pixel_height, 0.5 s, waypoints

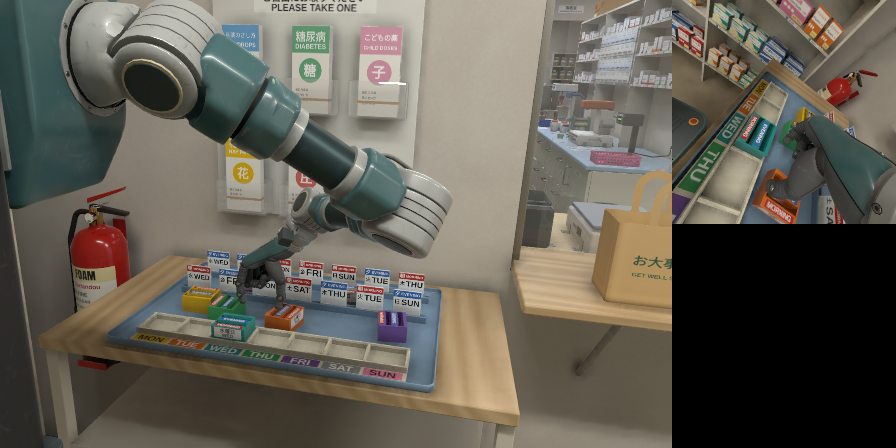R -138 448 958, -1 100 -1, -96 -1 29, 41, tips 15 9 125, 15 86 126, 6 44 73, -10 40 65, -21 40 58. Base. Camera 527, 1 28 96, 100 -3 0

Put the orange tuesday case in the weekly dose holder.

R284298067501509499505t500497500i500503499m500500501r500500501l500500500 B500500500
